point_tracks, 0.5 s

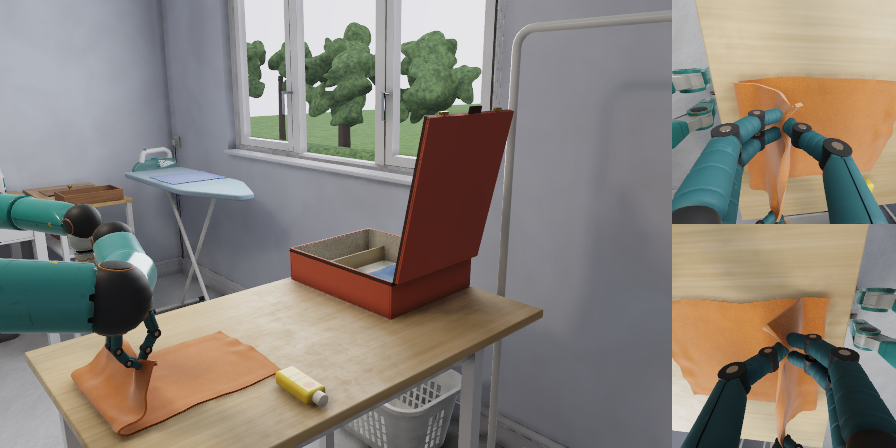R -371 253 1056, 9 95 30, -73 27 -63, 0, tips 0 -3 145, 12 11 146, -12 11 146. L -493 217 1203, 9 95 31, 77 -26 58, 0, tips 0 6 146, 12 -10 146, -12 -10 146. Base. Camera 624, -1 -97 -25
0: (126.0, 299.0, 1.019)
1: (143.9, 354.3, 1.062)
2: (133.9, 358.7, 1.050)
3: (0.000, -0.003, 0.145)
4: (0.012, 0.011, 0.146)
5: (-0.012, 0.011, 0.146)
10: (94.1, 272.3, 1.166)
11: (111.2, 321.8, 1.209)
12: (101.8, 325.2, 1.197)
13: (0.000, 0.006, 0.146)
14: (0.012, -0.010, 0.146)
15: (-0.012, -0.010, 0.146)
base: (0.000, 0.000, 0.000)

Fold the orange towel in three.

0: (152.2, 309.5, 1.056)
1: (168.4, 362.4, 1.099)
2: (159.0, 366.7, 1.087)
3: (0.000, 0.023, 0.127)
4: (0.012, -0.010, 0.136)
5: (-0.012, -0.009, 0.136)
10: (117.9, 282.5, 1.204)
11: (133.7, 330.1, 1.247)
12: (124.8, 333.5, 1.235)
13: (0.000, -0.023, 0.127)
14: (0.012, 0.013, 0.135)
15: (-0.012, 0.011, 0.136)
